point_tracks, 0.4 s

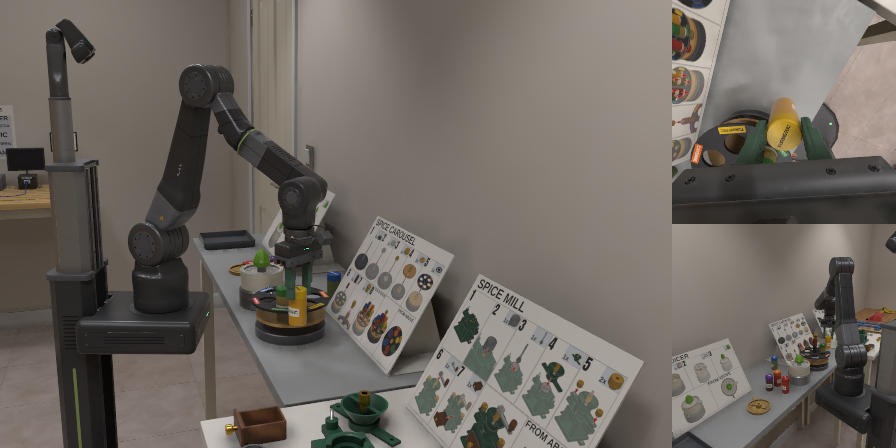R -85 154 1468, -2 97 23, -66 16 -74, 40. Camera 641, 2 -97 -22
0: (297.9, 239.8, 1.440)
1: (306.7, 287.6, 1.490)
2: (288.4, 293.9, 1.446)

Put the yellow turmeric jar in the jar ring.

0: (301.3, 199.8, 1.457)
1: (308.5, 248.8, 1.503)
2: (293.5, 253.0, 1.466)
